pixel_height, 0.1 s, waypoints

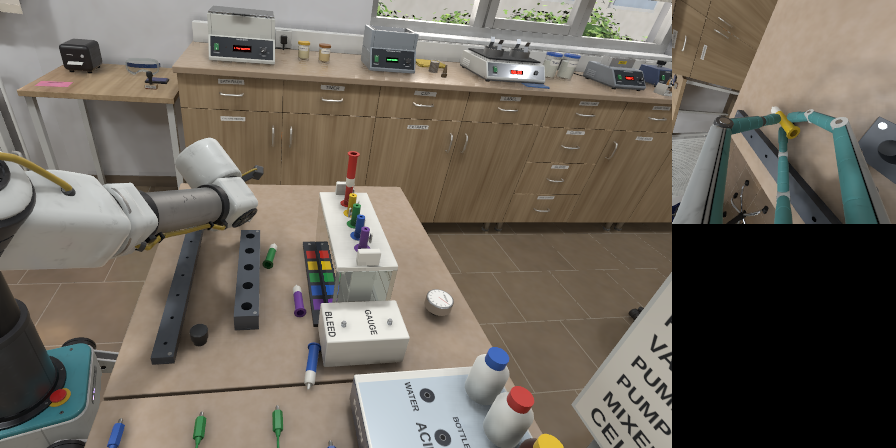R -196 505 766, -7 73 68, 8 69 -72, 13, tips 0 -12 198, 12 5 199, -12 5 199. Base. Camera 526, 6 55 83, 100 -10 0

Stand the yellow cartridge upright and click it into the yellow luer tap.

R228203046499500500487t500503499i491497497m509497497 B500500500
